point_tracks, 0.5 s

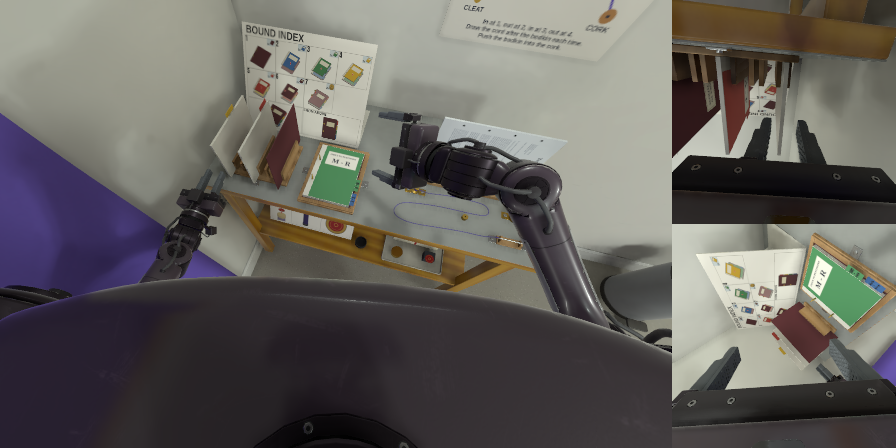R 99 -168 547, -50 -43 75, -5 88 47, 110. L -357 -144 754, 20 -89 41, -98 -18 8, 30. Base. Camera 706, 0 -42 -91
0: (423.8, 158.2, 0.457)
1: (385.3, 111.9, 0.516)
2: (377.2, 174.3, 0.577)
10: (197.3, 209.5, 0.705)
11: (206.1, 172.8, 0.756)
12: (222.2, 175.6, 0.752)
base: (0.000, 0.000, 0.000)

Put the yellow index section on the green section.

0: (423.6, 158.1, 0.457)
1: (385.2, 111.9, 0.516)
2: (377.0, 174.2, 0.578)
10: (202.7, 193.1, 0.727)
11: (213.8, 158.5, 0.777)
12: (229.0, 162.1, 0.772)
